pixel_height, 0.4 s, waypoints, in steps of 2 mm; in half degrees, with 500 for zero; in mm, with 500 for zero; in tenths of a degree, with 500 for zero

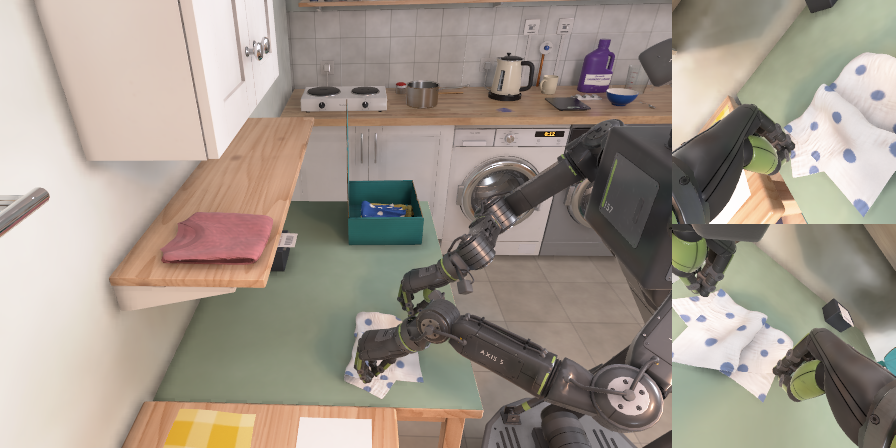R 165 742 825, -11 99 1, -97 -11 22, 0, tips 11 43 120, 22 48 125, 4 51 126, -12 51 122, -28 53 109. L 63 757 664, -9 100 0, 92 8 -38, 0, tips 12 -43 122, 22 -49 125, 4 -51 126, -13 -51 121, -28 -53 109. Base. Camera 1625, -1 51 86, 100 3 0

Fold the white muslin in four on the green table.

R412328420499505497500t499500500i500500500m500499499r500500500l500500500 L372378420500500499500t499500500i500501500m500502499r500500500l500500500 B501500500
